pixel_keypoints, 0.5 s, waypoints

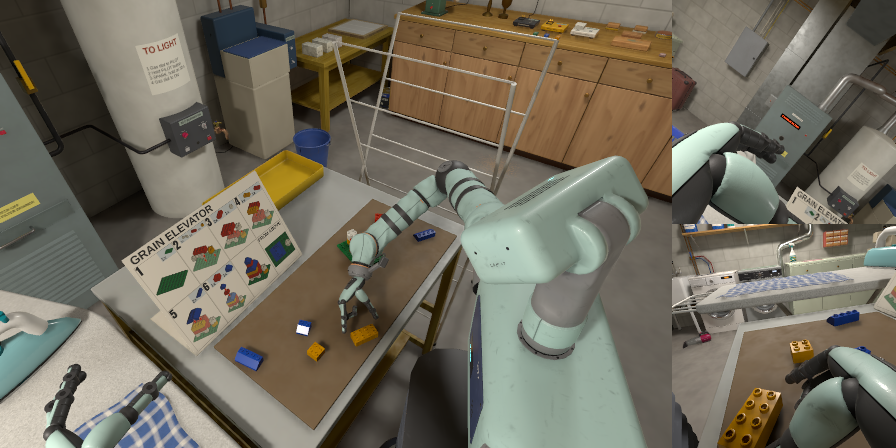R 61 252 986, 35 93 -9, -90 31 -30, 54, tips 12 -6 104, 13 85 105, 5 36 62. L -235 165 414, 7 -57 82, 100 1 -8, 81, tips 13 10 103, 18 -89 104, 3 -89 105. Base. Camera 893, -1 -74 -68

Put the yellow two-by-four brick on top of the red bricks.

R510594496537653495515667497t500506500i500495500m500500500 L205892500327731500239725500 B500500500
